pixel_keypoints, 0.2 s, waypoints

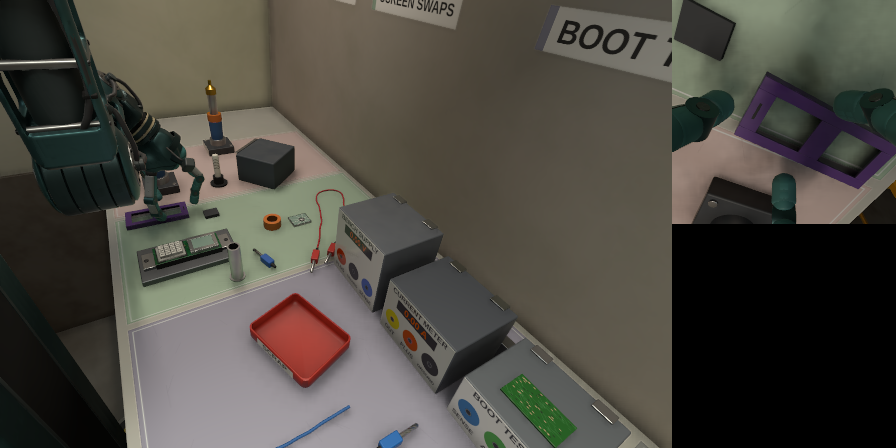R -355 -47 739, -7 80 60, -89 22 -40, 74, tips 0 -45 153, 39 22 153, -39 23 153. Base. Camera 468, 7 -79 -61

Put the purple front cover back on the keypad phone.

R322398510356468507313479511t500501499i499500500m500500499 B500500500
